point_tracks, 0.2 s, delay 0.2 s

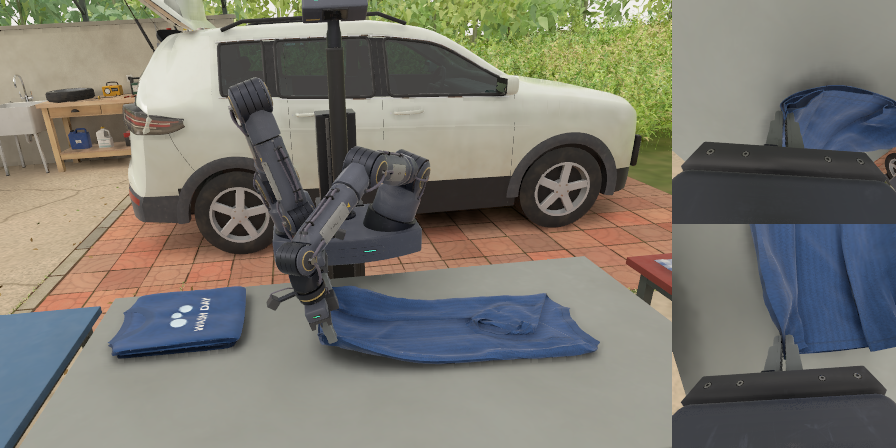R -18 181 1303, 34 89 28, 3 29 -96, 4. L -10 259 1110, 33 83 45, -9 -45 89, 4. Base. Camera 747, -5 -93 -38
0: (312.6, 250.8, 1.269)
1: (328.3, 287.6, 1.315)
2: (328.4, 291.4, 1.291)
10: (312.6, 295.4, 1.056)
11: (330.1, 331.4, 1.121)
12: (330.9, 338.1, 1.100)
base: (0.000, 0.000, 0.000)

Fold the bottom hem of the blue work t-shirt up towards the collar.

0: (306.5, 242.0, 1.257)
1: (317.9, 281.0, 1.302)
2: (317.9, 284.1, 1.283)
10: (305.2, 285.0, 1.044)
11: (318.0, 324.1, 1.108)
12: (318.4, 329.7, 1.090)
